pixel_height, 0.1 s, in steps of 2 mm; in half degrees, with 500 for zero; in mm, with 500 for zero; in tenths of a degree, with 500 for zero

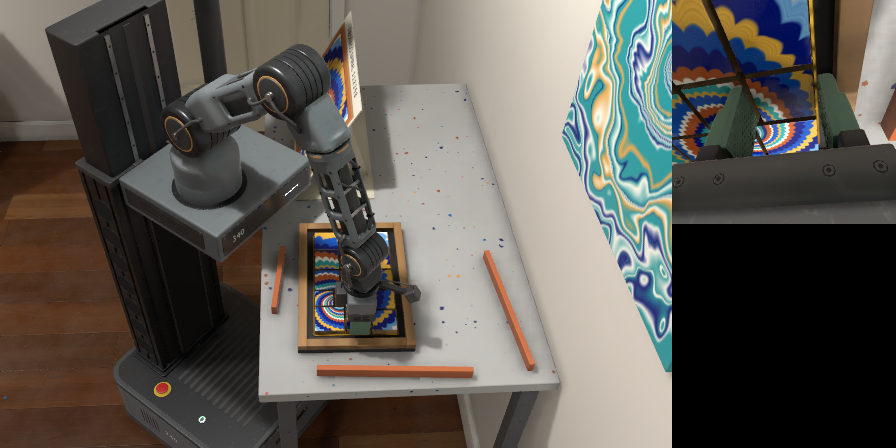R 61 1147 865, 0 100 1, 3 1 -100, 53. Base. Camera 2007, 1 71 70, 100 -1 0

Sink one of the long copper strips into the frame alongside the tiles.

R358313435
